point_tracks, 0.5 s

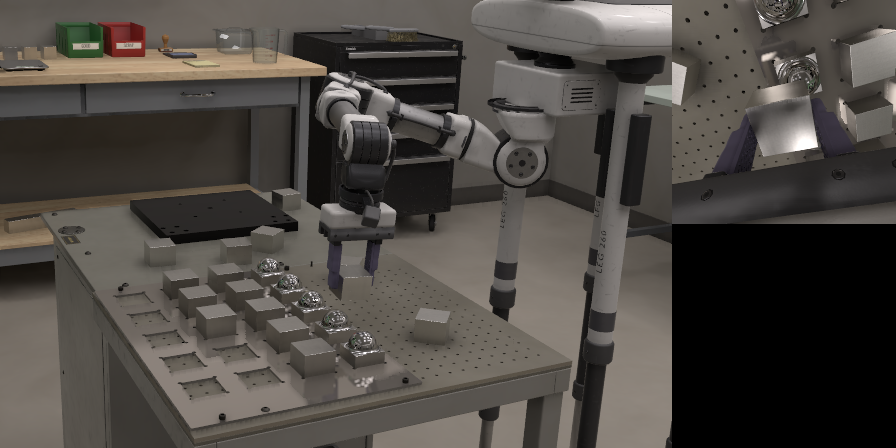R 24 88 1520, -10 95 31, -91 3 -40, 51. Base. Camera 619, 4 -96 -29
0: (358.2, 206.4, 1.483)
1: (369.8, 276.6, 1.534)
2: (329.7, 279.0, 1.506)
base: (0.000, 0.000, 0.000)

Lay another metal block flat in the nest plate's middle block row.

0: (299.3, 212.4, 1.442)
1: (307.3, 283.8, 1.495)
2: (271.4, 286.1, 1.466)
